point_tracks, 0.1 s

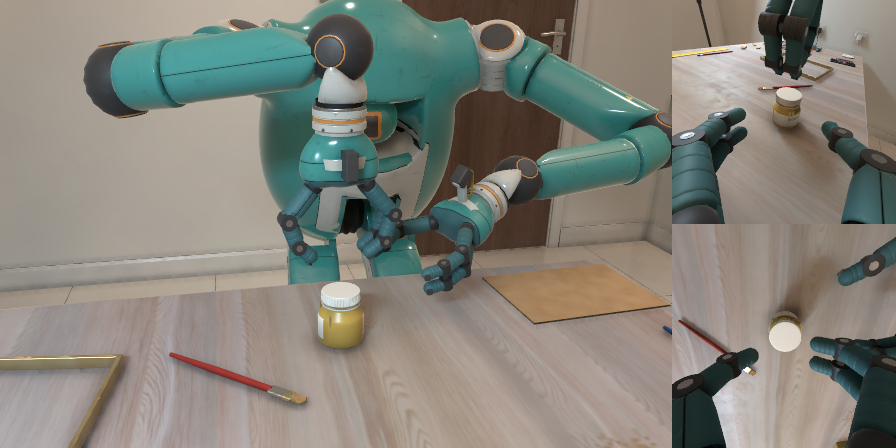R 4 36 735, 0 94 34, 95 -10 28, 53, tips 0 -36 138, 12 34 135, -12 34 135. L 88 50 798, -75 48 -45, -64 -33 70, 84, tips 0 51 146, 12 -50 147, -12 -50 147. Camera 394, 0 -94 -34
0: (338.3, 154.0, 0.694)
1: (308.6, 256.5, 0.724)
2: (366.9, 249.4, 0.745)
3: (0.000, -0.036, 0.138)
4: (0.012, 0.034, 0.135)
5: (-0.012, 0.034, 0.135)
10: (464.3, 217.0, 0.852)
11: (376.0, 247.3, 0.834)
12: (433.6, 277.4, 0.762)
13: (0.000, 0.051, 0.146)
14: (0.012, -0.050, 0.147)
15: (-0.012, -0.050, 0.147)

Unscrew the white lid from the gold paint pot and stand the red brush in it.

0: (338.3, 154.8, 0.694)
1: (307.6, 257.4, 0.724)
2: (367.9, 250.0, 0.746)
3: (0.000, -0.037, 0.134)
4: (0.012, 0.036, 0.135)
5: (-0.012, 0.036, 0.135)
10: (453.6, 239.3, 0.858)
11: (364.9, 265.9, 0.836)
12: (421.3, 293.4, 0.760)
13: (0.000, 0.052, 0.146)
